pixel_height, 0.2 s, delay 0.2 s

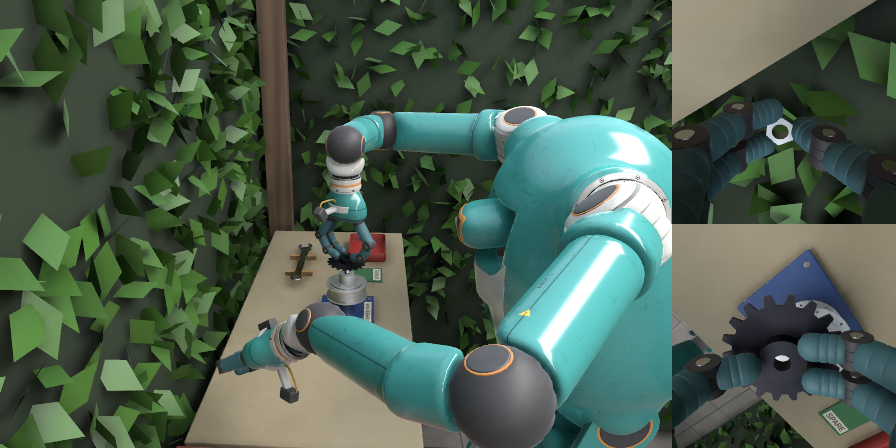R 16 490 991, 0 100 -1, -78 1 63, 21, tips 0 -22 130, 12 16 131, -12 18 131. L -170 558 742, -63 61 48, -71 -22 -67, 6, tips 0 13 145, 12 -9 147, -12 -12 146. Base. Camera 652, 0 39 92, 100 1 0

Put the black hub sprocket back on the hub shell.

R345256146500500500485t500506497i500496498m500494498 L234363094500500500494t500492497i500506497m500507497 B500500500
